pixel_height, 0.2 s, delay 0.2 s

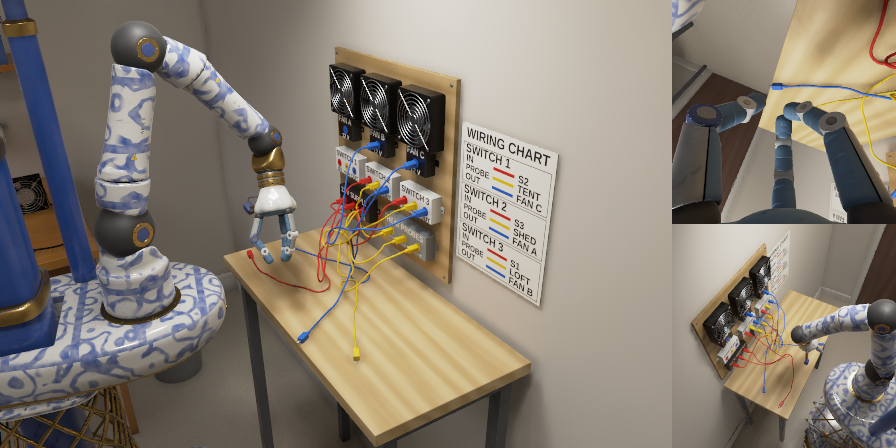R -143 627 1142, 12 89 -45, 95 4 32, 15, tips 0 -30 147, 7 4 147, -8 4 147. Base. Camera 771, -2 44 90, 100 4 0

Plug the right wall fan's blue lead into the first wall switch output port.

R290275113500535499499t500500500i499500500m501500500 B500500500
